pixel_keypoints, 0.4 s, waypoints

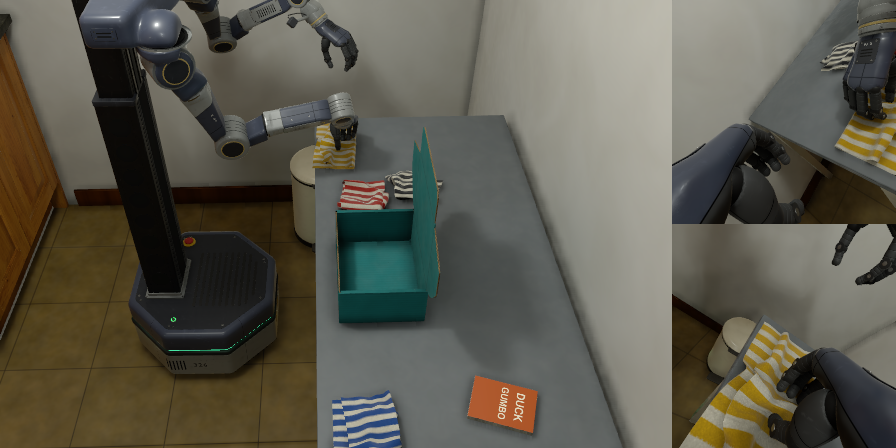R 8 -242 2034, 1 70 71, 7 -71 70, 27, tips 15 29 123, 21 71 125, 4 71 124, -13 68 122, -28 70 109. L 9 -490 2108, 12 76 63, -87 -23 44, 42, tips 15 -18 124, 21 -76 125, 4 -76 125, -13 -76 122, -28 -78 110. Base. Camera 2044, 0 -72 -69

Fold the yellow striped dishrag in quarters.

R501330501501385504502374499t501510498i500493499m500499500r500498500l500499500 L497208500492261501512264499t500500500i500500500m500500500r500500500l500500500 B500500500
